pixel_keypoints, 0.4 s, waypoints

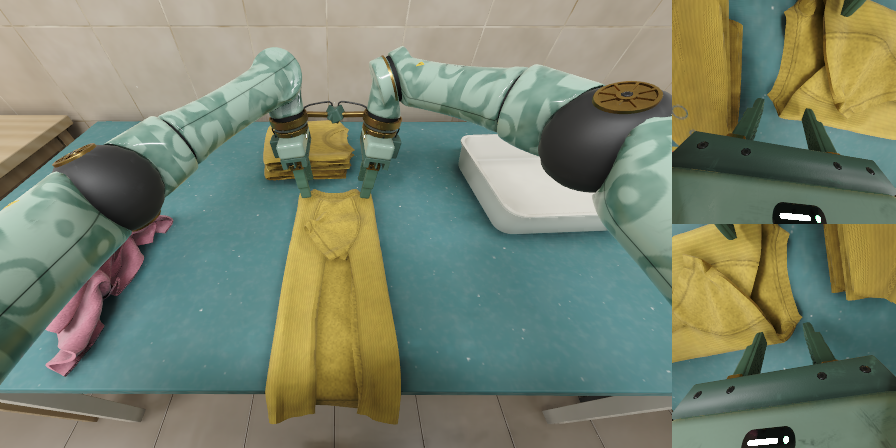R 62 -87 571, -15 71 69, 0 -70 72, 52. L -64 -89 576, 15 71 69, 0 70 -72, 54. Base. Head 0 49. Camera 417, 0 -66 -75

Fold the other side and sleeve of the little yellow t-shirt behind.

R542376536529465531527436529 L456374528468463527470433524 B500500500 E500500
